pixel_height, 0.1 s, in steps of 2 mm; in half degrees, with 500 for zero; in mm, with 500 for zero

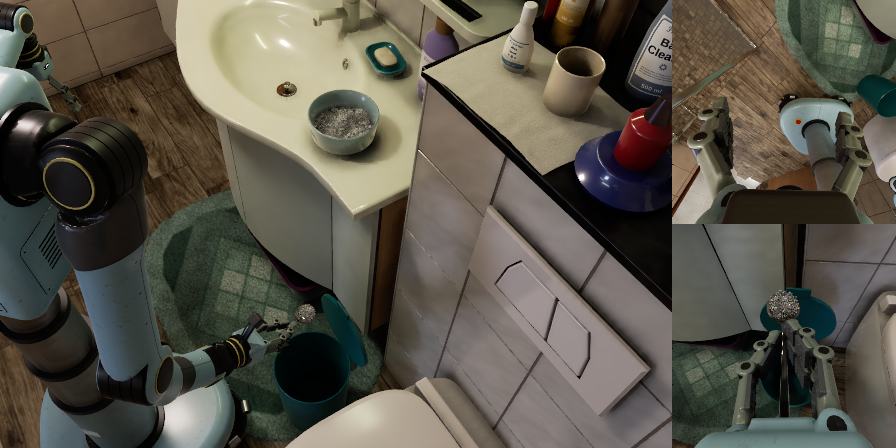R -109 1274 645, 66 44 61, 67 1 -74, 5. L -655 994 1068, 0 100 0, 97 0 -23, 104. Camera 1827, 0 81 59, 100 0 0

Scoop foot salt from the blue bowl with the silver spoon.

R287330267500500500495 L055112407500500500501
